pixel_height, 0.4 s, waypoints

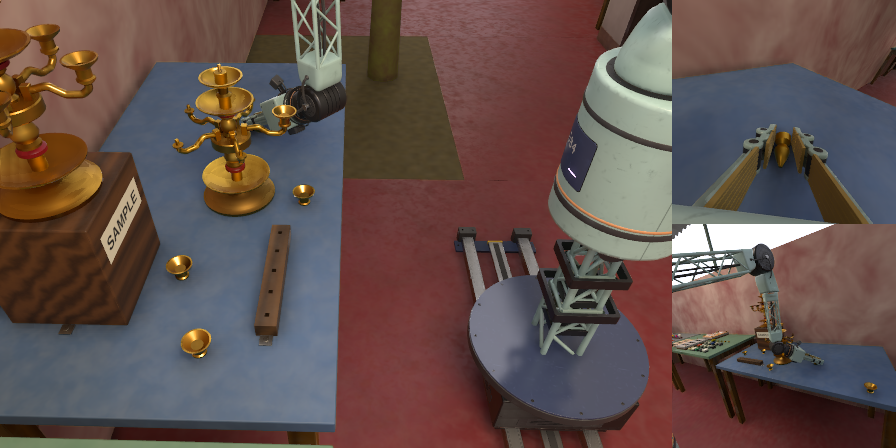R -230 755 1271, -58 53 62, 73 0 69, 32. Base. Camera 784, 0 67 74, 100 0 0

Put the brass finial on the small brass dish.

R253118036500500500468 B500500500
